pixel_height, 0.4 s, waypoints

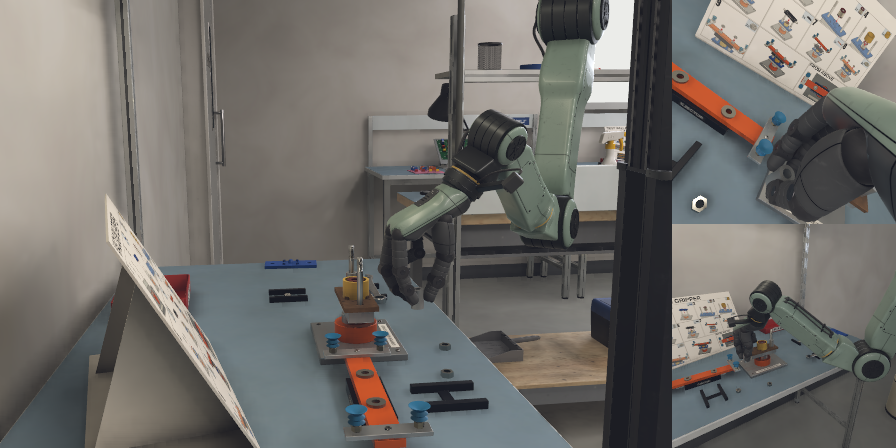R 123 270 977, 0 100 1, -99 0 -12, 10, tips 19 41 148, 30 68 150, 8 72 150, -13 52 68. Base. Camera 389, 0 17 99, 100 1 0

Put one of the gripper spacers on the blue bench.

R426339043499500500490t500508498i499497499m500494498r500499500
